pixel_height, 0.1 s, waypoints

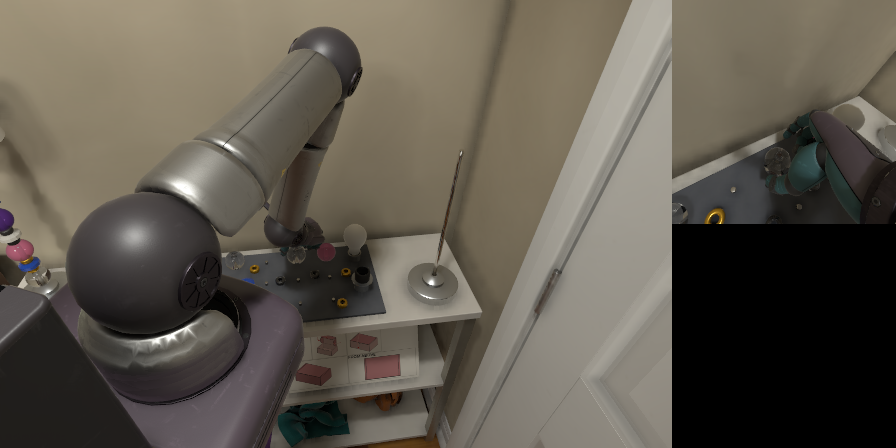R -105 694 761, -31 91 28, 67 0 74, 42, tips 15 7 124, 15 85 125, 6 43 74, -10 40 66, -21 39 60. Base. Camera 765, 0 64 77, 100 0 0

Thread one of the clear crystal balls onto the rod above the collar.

R296250046500500500494t500506500i500494500m500501499r500501500l500501499 B499500500
